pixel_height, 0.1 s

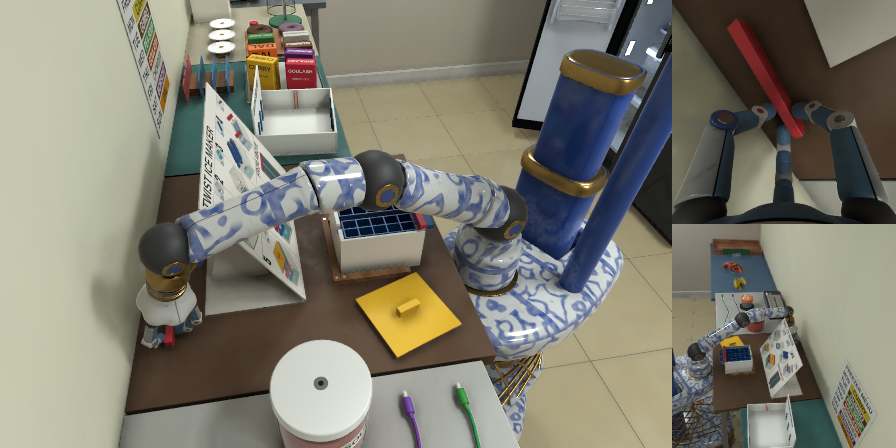R -307 711 484, -27 95 13, 58 28 -76, 22, tips 0 -19 146, 17 10 146, -16 9 146. Base. Camera 731, 0 69 73, 100 1 0

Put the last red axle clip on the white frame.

R166327020500500500484t500503499i495497498m503499499 B500500500
